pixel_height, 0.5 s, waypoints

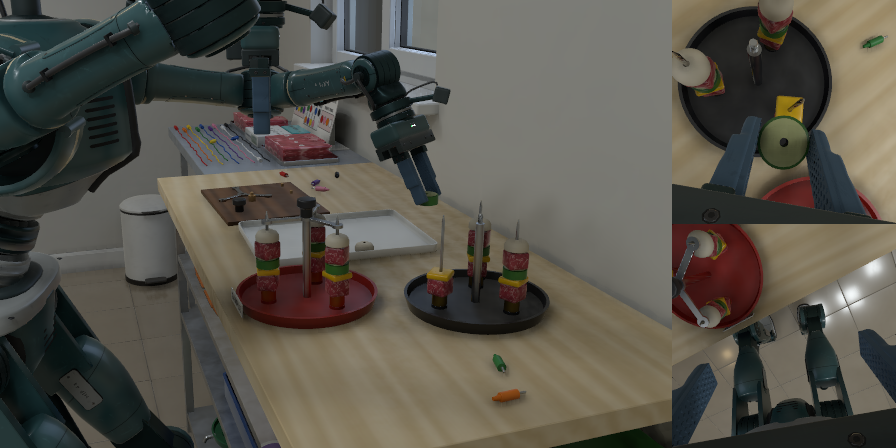R -98 166 1013, 0 100 0, 7 0 -100, 110. L 145 310 1159, 39 89 -25, -55 1 -84, 36. Base. Camera 499, 0 30 95, 100 0 0

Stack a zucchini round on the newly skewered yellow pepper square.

R262116333 L440197188500500500497 B500500500
